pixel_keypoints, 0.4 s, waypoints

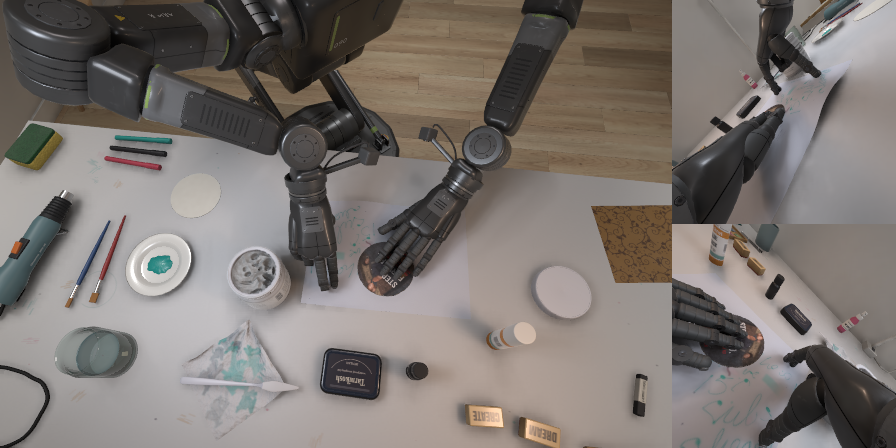R -18 55 653, 5 42 91, 10 90 -43, 96, tips 15 -12 123, 24 106 124, 7 106 125, -10 40 66, -21 39 59. L 149 31 709, -13 56 82, 67 -55 49, 30, tips 56 -104 75, 27 -144 97, 4 -153 102, -18 -145 97, -40 -123 85. Camera 1381, -4 -40 -91

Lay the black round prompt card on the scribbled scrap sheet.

R484503507487501506492588506t500500500i499499500m500500500r500500500l500501500 L597453514582498511570516516t500500500i500500499m501505505r500500500l500500501
